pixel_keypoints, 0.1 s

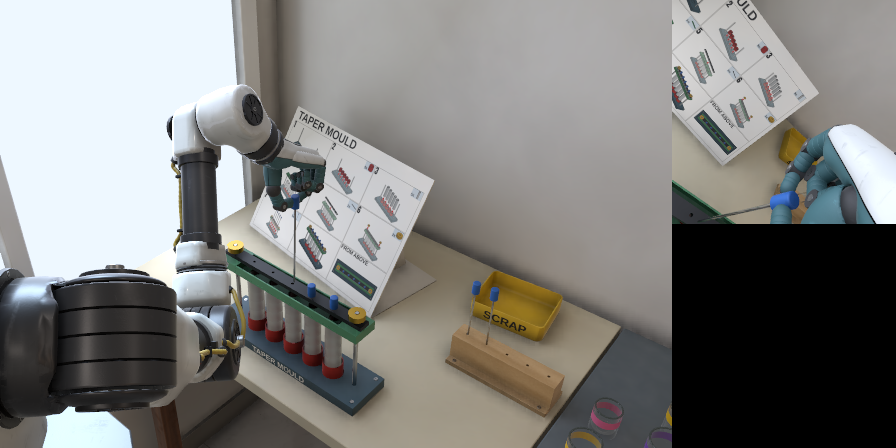R -62 -27 1129, 12 87 48, 64 -44 63, 3, tips 18 34 106, 19 58 108, 6 45 63, -11 43 56, -22 42 50. Base. Camera 1729, 1 -83 -56

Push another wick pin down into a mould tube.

R448369506456476507463469504t500503498i501494497m500500500r500500500l500500500 B500500500
